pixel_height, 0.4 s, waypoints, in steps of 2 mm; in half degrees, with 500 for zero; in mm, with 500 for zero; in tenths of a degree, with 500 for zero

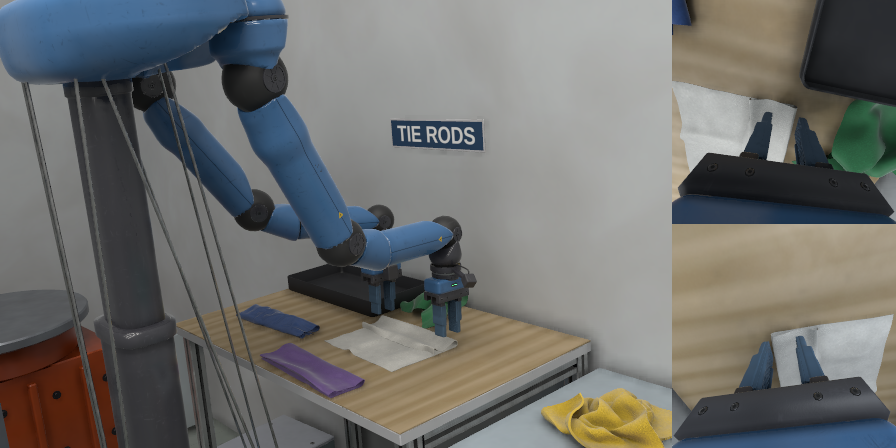R 196 638 1684, -4 100 -3, -79 -5 -61, 34. L 59 638 1877, -4 100 -3, 79 5 61, 34. Base. Camera 1544, -2 22 98, 100 9 0

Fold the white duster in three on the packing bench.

R448338439500500500500 L384316439500500500500 B501500500
